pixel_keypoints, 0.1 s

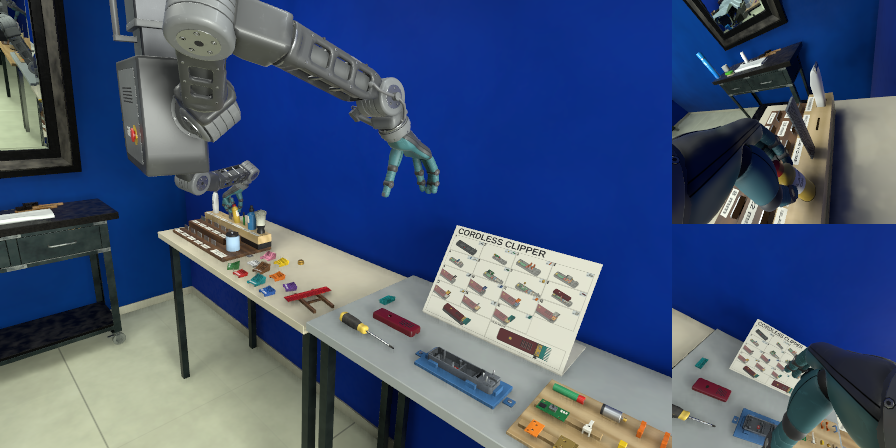R 158 -78 926, -3 95 30, 83 -14 54, 96, tips 15 -12 123, 21 106 124, 4 106 125, -13 107 122. L -483 -69 1964, 6 91 41, 99 0 -14, 23, tips 16 -28 124, 24 -65 125, 7 -65 125, -11 -43 56. Base. Camera 1534, 3 -95 -30

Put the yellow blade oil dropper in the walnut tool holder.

R573366501 L397442505402478503397477502t502484496i498509497m500507497r500500500 B500500500
